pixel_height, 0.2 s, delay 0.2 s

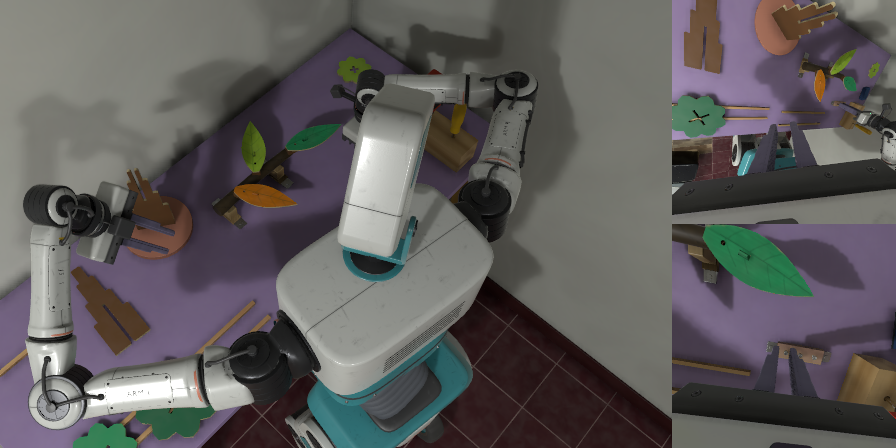R 93 1366 963, 0 100 0, 65 0 76, 19. L -305 1110 589, 46 86 23, 30 -39 87, 24. Base. Camera 1422, 1 87 49, 100 -2 0

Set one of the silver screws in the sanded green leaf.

R367154060500501500500 L162239312500500500500
